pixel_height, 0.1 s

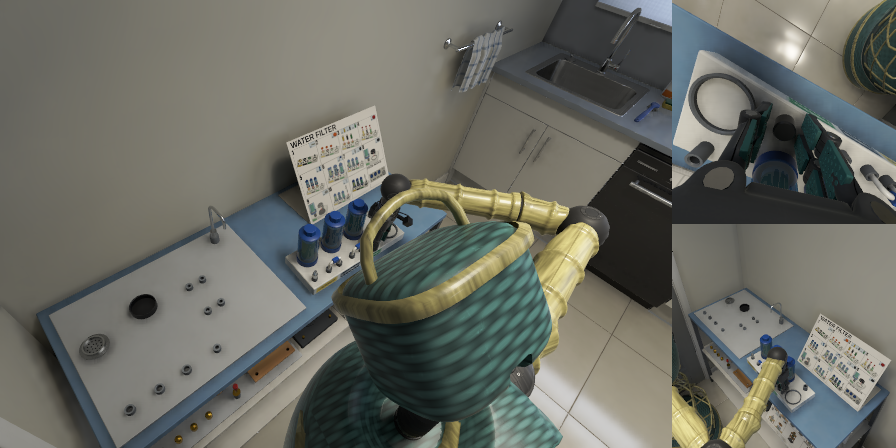R 239 926 801, -6 100 4, -58 0 -81, 42. Camera 986, 8 73 67, 99 -11 0

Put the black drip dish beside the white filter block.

R375237063
